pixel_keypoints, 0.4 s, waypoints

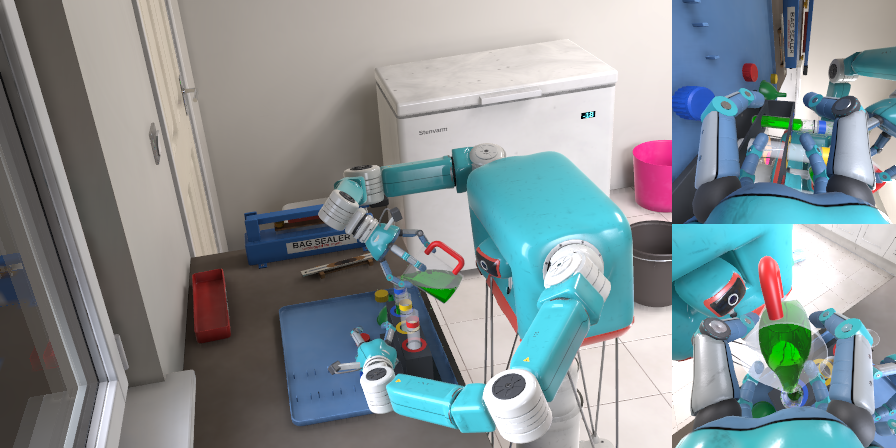R 181 91 1724, 82 57 -4, -57 82 2, 73, tips 0 -42 123, 43 0 123, 0 44 123, -45 0 123. L 81 250 1720, -3 -31 95, -78 -59 -21, 59, tips 0 36 124, 37 0 123, 0 -37 123, -37 0 123. Base. Camera 1134, -11 -88 -47

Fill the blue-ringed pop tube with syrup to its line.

R537514500592539500572582500t500521495i470500492m500470492r530500492 L540710500523657500549685500t500500500i500500500m500500500r500500500 B500500500
